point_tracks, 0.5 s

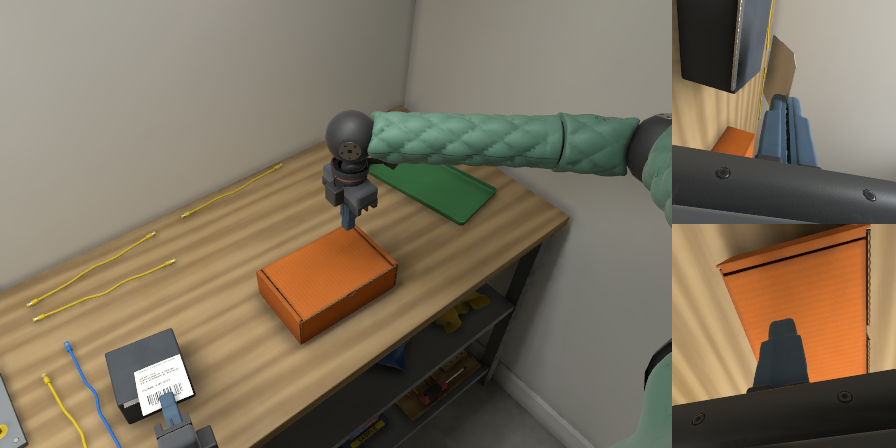R 24 -3 1076, -1 70 71, 59 58 -56, 0. L -250 268 816, -45 -50 74, -8 -81 -59, 0. Base. Camera 920, 1 -70 -72
0: (348.8, 175.1, 0.991)
1: (344.2, 218.6, 1.082)
2: (350.3, 224.5, 1.071)
10: (188.0, 469.1, 0.727)
11: (166.1, 398.1, 0.810)
12: (169.6, 406.5, 0.822)
base: (0.000, 0.000, 0.000)

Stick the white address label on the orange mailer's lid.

0: (349.0, 175.1, 0.990)
1: (344.3, 218.6, 1.081)
2: (350.4, 224.5, 1.070)
10: (225.2, 430.4, 0.762)
11: (197.7, 367.3, 0.843)
12: (201.2, 376.9, 0.857)
